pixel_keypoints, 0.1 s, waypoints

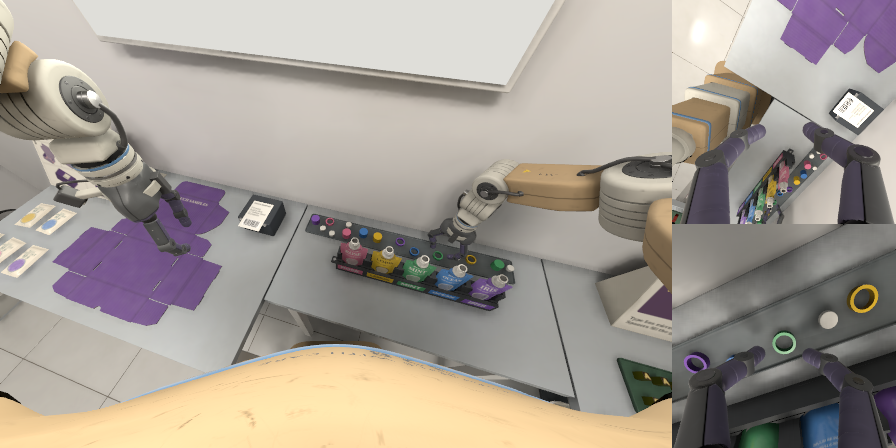R 340 85 718, 0 57 82, 75 54 -38, 40, tips 0 -29 146, 0 28 147. L -277 17 408, 0 57 82, -32 -78 54, 40, tips 0 29 146, 0 -28 146. Base. Head 0 55. Camera 685, 0 -57 -82

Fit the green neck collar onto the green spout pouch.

R618513529594534525610550525t500500500i500500500 L300443501349492505347535497t500501500i500499500 E503499
